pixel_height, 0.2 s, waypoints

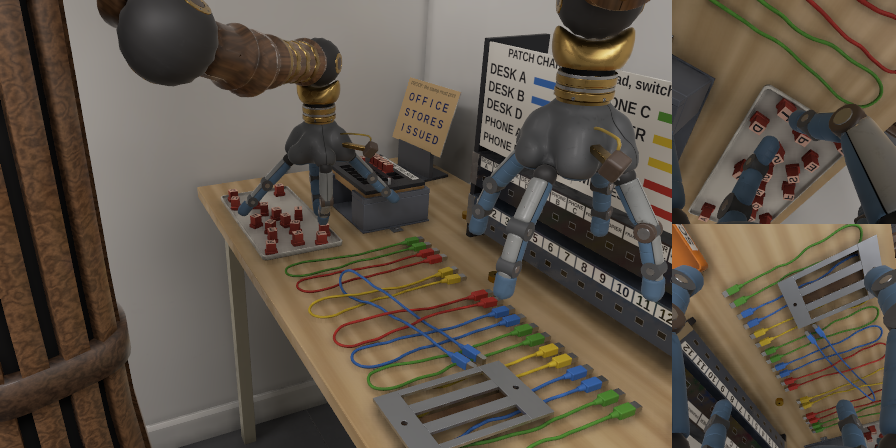R 259 333 646, 0 100 0, -69 0 73, 195, tips 0 -110 179, 109 0 179, 0 109 179, -109 0 179. L -30 475 1091, 1 100 1, 20 1 -98, 22, tips 0 21 179, 144 0 159, 0 -21 179, -146 0 158. Camera 550, 0 42 91, 100 0 0

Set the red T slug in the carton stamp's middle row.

R556250216500500500500t500500500m500500500 L319218059499495500500t500500500i502500498m500500500r501500501
